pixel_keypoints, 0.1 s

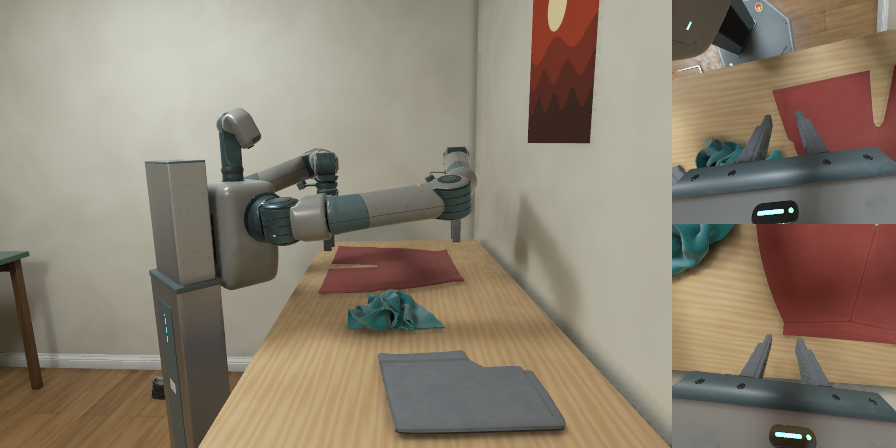R 396 43 1420, 4 98 18, 17 -18 97, 44. L -22 68 1378, 4 98 19, 17 -19 97, 44. Base. Camera 1276, -4 -98 -18

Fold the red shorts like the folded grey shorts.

R618464499619521500617515500 L491475500494527500491534500 B506488521
